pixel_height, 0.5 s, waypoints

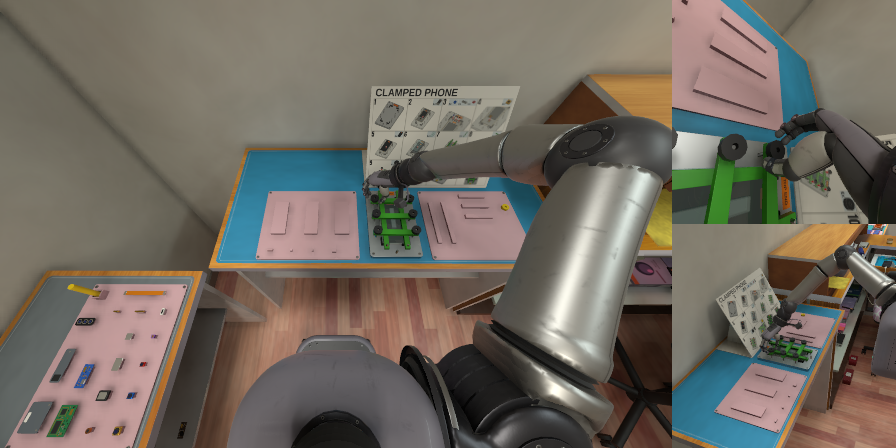R 117 547 424, 0 100 0, -80 0 60, 30, tips 13 18 104, 20 61 105, 5 61 106, -9 34 54. Base. Head 0 59. Camera 602, 0 86 52, 100 0 0

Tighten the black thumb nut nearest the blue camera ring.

R374197055499367500497t499502500i500498500m500496499r500500501 B500500500
